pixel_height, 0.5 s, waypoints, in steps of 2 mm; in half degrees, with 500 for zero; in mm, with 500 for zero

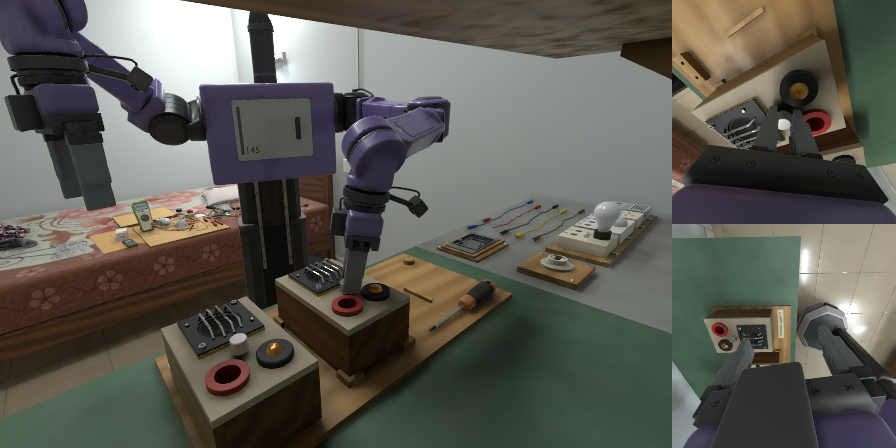R -316 87 415, 0 100 0, -75 0 66, 94. L 16 262 492, -17 98 -1, 3 0 -100, 20. Camera 1184, -1 32 95, 100 4 0

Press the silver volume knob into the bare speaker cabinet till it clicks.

R085192548 L350278462501500499510
